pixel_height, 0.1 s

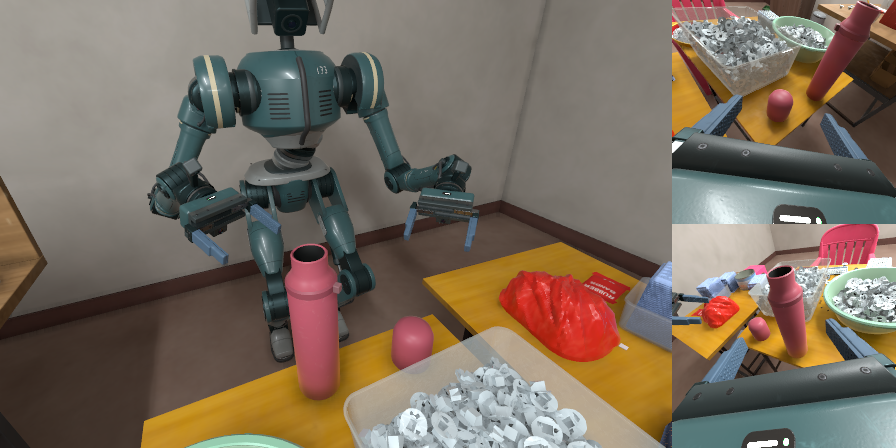R -159 268 474, 77 35 -54, -58 0 -82, 110. L 198 326 560, -39 43 -81, -90 1 43, 110. Camera 527, -1 45 89, 100 3 0

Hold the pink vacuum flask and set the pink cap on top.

R264265214502509503500 L428261160509491498500
